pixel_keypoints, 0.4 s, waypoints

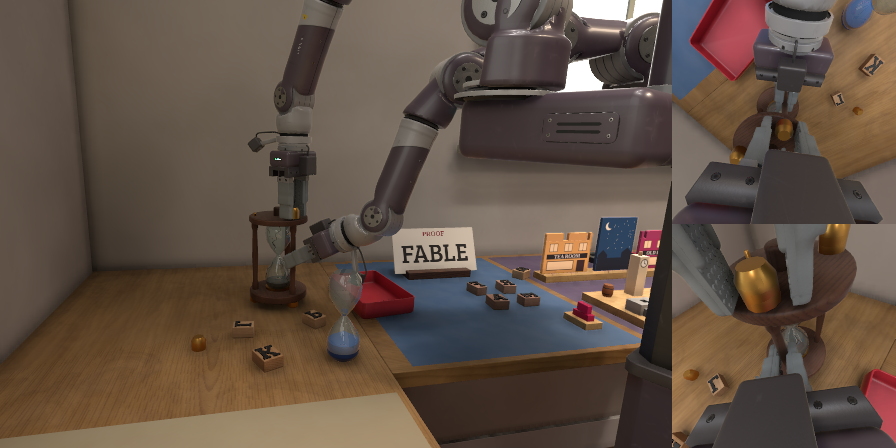R -90 75 892, -78 38 50, 47 -16 87, 12. L -88 -26 873, -3 98 21, -53 16 -83, 35. Base. Camera 365, 3 -98 -21

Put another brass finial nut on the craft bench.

R501521501454554506459551494 L457392499453481517459479483 B500500500
